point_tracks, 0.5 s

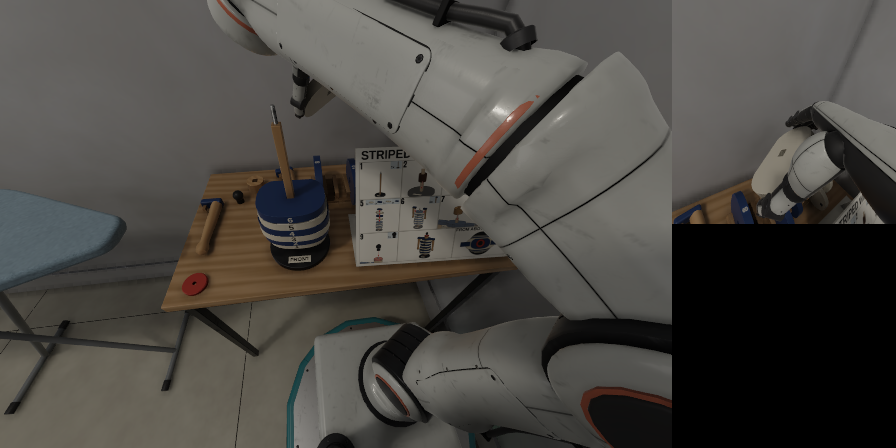R -29 -307 499, -7 16 98, 62 -76 17, 136, tips 22 -12 175, 31 158 173, 5 158 176, -21 179 160, -45 151 144. Base. Camera 538, 0 -64 -76
0: (322.9, 31.5, 0.381)
1: (299.2, 109.1, 0.486)
2: (343.7, 62.7, 0.512)
3: (0.022, -0.012, 0.175)
4: (0.031, 0.158, 0.173)
5: (0.005, 0.158, 0.176)
6: (-0.021, 0.179, 0.160)
7: (-0.045, 0.151, 0.144)
base: (0.000, 0.000, 0.000)

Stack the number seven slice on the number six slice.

0: (277.5, -11.4, 0.272)
1: (250.8, 67.1, 0.390)
2: (323.7, 15.4, 0.384)
3: (0.021, 0.007, 0.178)
5: (0.006, 0.137, 0.179)
6: (-0.022, 0.179, 0.161)
7: (-0.047, 0.155, 0.141)
